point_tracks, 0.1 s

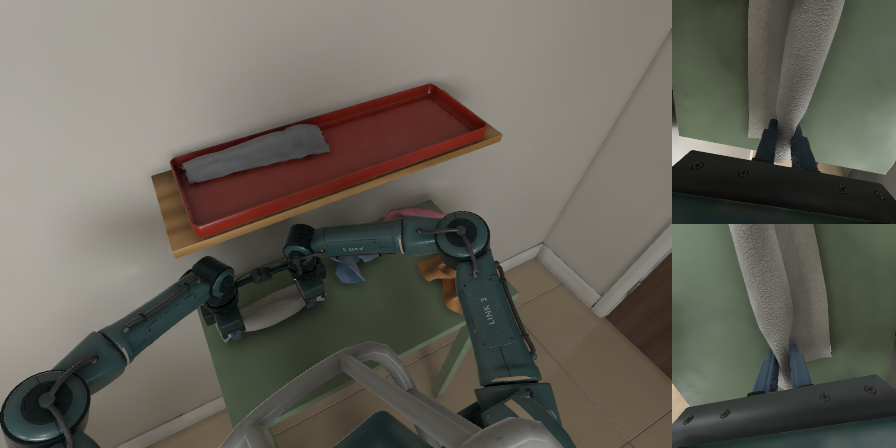R -67 175 923, 1 66 75, -45 -67 59, 16. L -226 233 873, 0 66 75, 44 67 -59, 18. Base. Camera 836, -1 -67 -75
0: (303.1, 268.3, 0.833)
1: (309.7, 303.5, 0.913)
2: (303.5, 291.7, 0.934)
10: (221.8, 300.3, 0.783)
11: (235.9, 335.3, 0.861)
12: (230.9, 320.9, 0.884)
base: (0.000, 0.000, 0.000)

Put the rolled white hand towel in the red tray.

0: (308.4, 269.4, 0.797)
1: (312.9, 302.6, 0.884)
2: (306.9, 290.9, 0.901)
10: (224.1, 302.8, 0.748)
11: (237.1, 335.3, 0.833)
12: (232.1, 320.9, 0.852)
